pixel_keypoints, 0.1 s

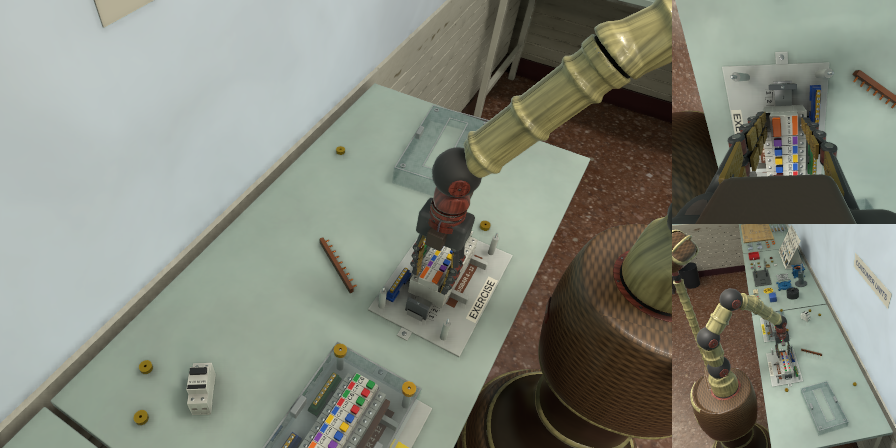R 196 100 1112, -1 67 74, -85 -40 34, 57. Base. Camera 975, 0 -67 -74

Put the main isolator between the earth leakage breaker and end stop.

R604513498612582498578558499
